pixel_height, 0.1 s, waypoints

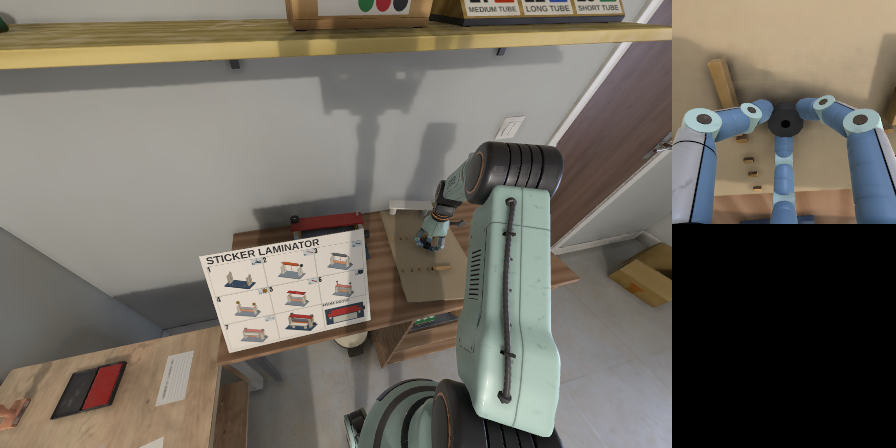R 358 689 551, 1 100 -1, -51 0 -86, 24, tips 0 -19 145, 18 10 146, -18 10 145. Base. Camera 715, 0 72 69, 100 0 0

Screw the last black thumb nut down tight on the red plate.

R425233067500500500485t500515493i480489489m519489489 B501501500
